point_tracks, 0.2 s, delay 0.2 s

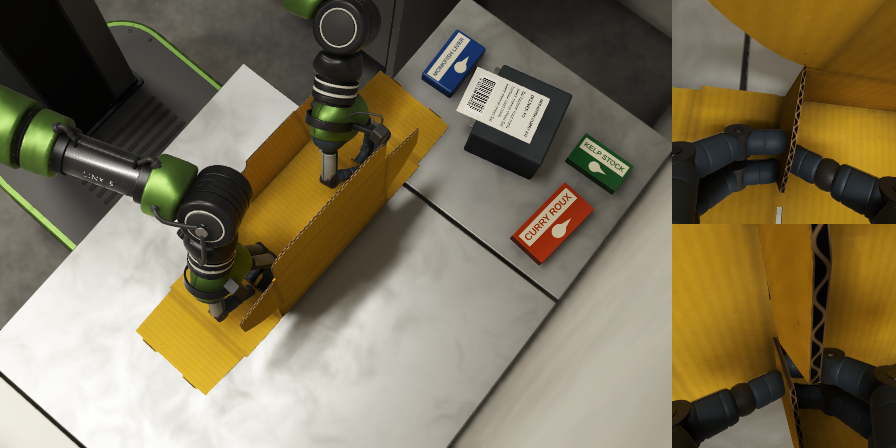R -114 92 1240, 33 26 91, 64 -77 -1, 0, tips 0 -6 127, 12 7 130, -12 8 129. L 39 -74 1269, 32 59 74, -66 70 -28, 0, tips 0 8 129, 12 -6 129, -12 -9 130. Base. Camera 2030, 1 -25 -97
0: (216.1, 269.7, 1.131)
1: (250.0, 293.2, 1.240)
2: (259.0, 282.3, 1.240)
3: (0.000, -0.006, 0.127)
4: (0.012, 0.007, 0.130)
5: (-0.012, 0.008, 0.129)
10: (335.7, 115.4, 1.180)
11: (357.3, 176.9, 1.266)
12: (366.3, 167.4, 1.272)
13: (0.000, 0.008, 0.129)
14: (0.012, -0.006, 0.129)
15: (-0.012, -0.009, 0.130)
base: (0.000, 0.000, 0.000)

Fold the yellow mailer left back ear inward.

0: (216.6, 270.9, 1.137)
1: (249.7, 293.6, 1.247)
2: (258.7, 282.8, 1.246)
3: (0.000, -0.001, 0.126)
4: (0.012, -0.006, 0.119)
5: (-0.012, 0.000, 0.126)
10: (320.3, 129.3, 1.180)
11: (351.7, 187.0, 1.264)
12: (357.1, 175.9, 1.272)
13: (0.000, -0.003, 0.121)
14: (0.012, 0.001, 0.125)
15: (-0.012, 0.000, 0.125)
